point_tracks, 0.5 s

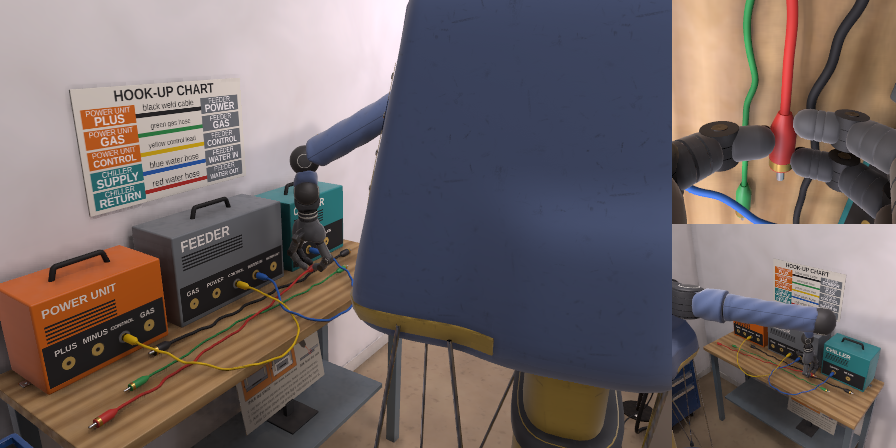R -79 141 1712, 4 90 44, -84 -21 49, 11, tips 0 -18 159, 15 16 160, -15 16 160. Base. Camera 719, -1 -95 -31
0: (308.3, 233.8, 1.659)
1: (314.5, 268.2, 1.704)
2: (306.5, 265.7, 1.720)
3: (0.000, -0.018, 0.159)
4: (0.015, 0.016, 0.160)
5: (-0.015, 0.016, 0.160)
base: (0.000, 0.000, 0.000)

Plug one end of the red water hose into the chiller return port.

0: (320.1, 224.2, 1.660)
1: (318.8, 254.6, 1.729)
2: (313.0, 252.9, 1.732)
3: (0.000, -0.003, 0.150)
4: (0.015, 0.005, 0.154)
5: (-0.015, 0.004, 0.154)
